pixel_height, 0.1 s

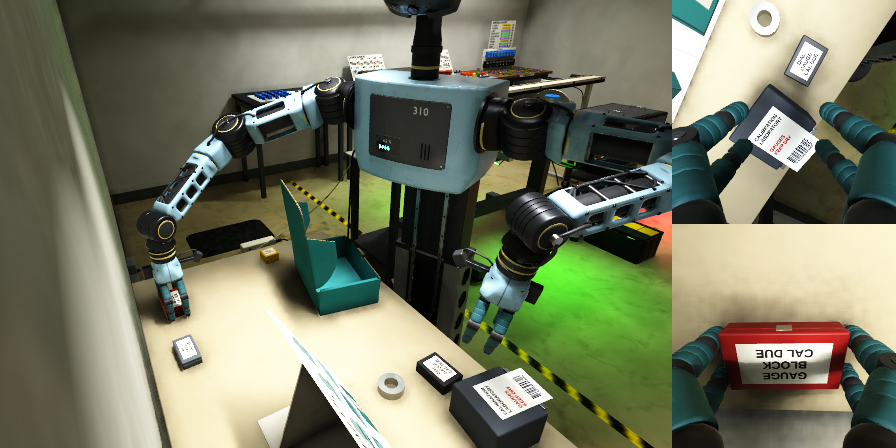R -425 673 875, 0 100 0, 54 0 -84, 93, tips 19 -54 131, 19 55 131, -19 55 131, -19 -54 131. L 250 487 558, -16 98 13, 50 -3 87, 57, tips 19 37 131, 19 -37 131, -19 -37 131, -19 37 131. Base. Camera 689, 0 46 89, 100 1 0

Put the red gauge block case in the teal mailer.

R173301016500500500480t500541495i500441489m500440487r500559487 L483327202500500500501t500500500i500499500m500500500r500501500 B500500500
